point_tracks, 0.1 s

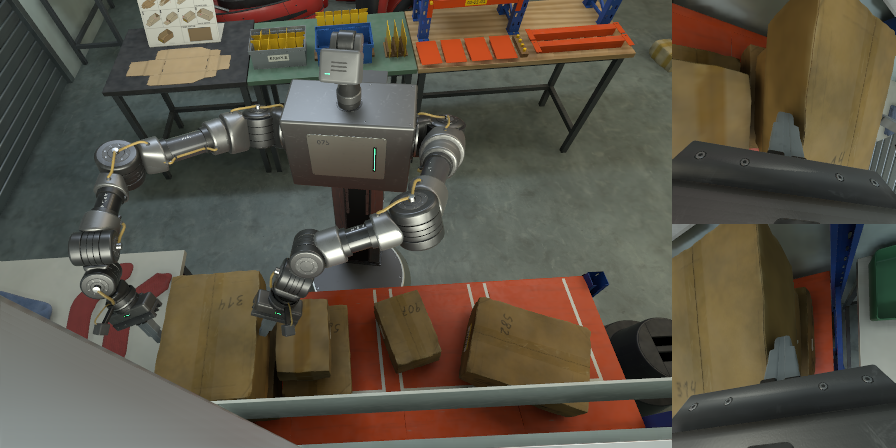R -444 283 999, 41 77 49, -91 35 20, 0. L -179 265 993, -43 70 57, -90 -31 -30, 0. Base. Camera 1318, -6 -54 -84
0: (126.8, 303.5, 0.940)
1: (161.6, 334.5, 0.997)
2: (155.1, 336.9, 1.001)
10: (279.9, 300.7, 0.925)
11: (259.3, 328.3, 0.990)
12: (267.0, 330.1, 0.996)
base: (0.000, 0.000, 0.000)

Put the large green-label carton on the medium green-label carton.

0: (129.3, 303.0, 0.941)
1: (164.9, 333.8, 0.997)
2: (158.4, 336.3, 1.001)
10: (280.5, 299.4, 0.928)
11: (258.6, 326.7, 0.992)
12: (266.1, 328.7, 0.998)
